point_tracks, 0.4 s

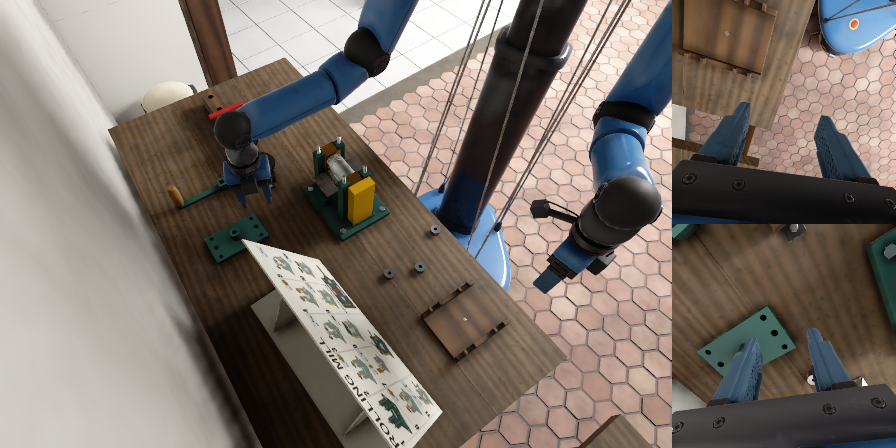R -190 -59 961, 2 53 85, 98 -18 9, 48. L 407 90 750, 1 53 85, 76 -56 34, 68. Base. Camera 880, -1 -53 -85
0: (244.7, 165.1, 0.859)
1: (241.0, 200.5, 0.958)
2: (269.4, 195.6, 0.964)
10: (587.5, 239.1, 0.649)
11: (567.2, 257.5, 0.765)
12: (540.1, 285.6, 0.736)
base: (0.000, 0.000, 0.000)

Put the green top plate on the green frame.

0: (244.7, 165.0, 0.859)
1: (241.0, 200.4, 0.958)
2: (269.4, 195.5, 0.964)
10: (587.4, 239.2, 0.649)
11: (567.2, 257.5, 0.765)
12: (540.1, 285.6, 0.736)
base: (0.054, -0.016, 0.003)
